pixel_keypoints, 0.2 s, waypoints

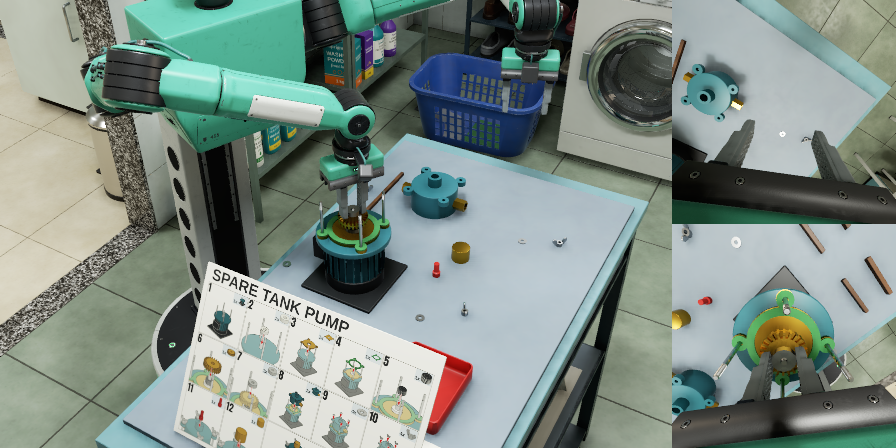R 32 -29 1558, 3 79 62, -91 28 -32, 27. L 391 -243 1690, 4 79 62, 98 8 -17, 68. Base. Camera 1123, -4 -79 -61

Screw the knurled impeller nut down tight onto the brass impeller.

R514397500524472499506480501 L693245500708325500665322500 B500500500
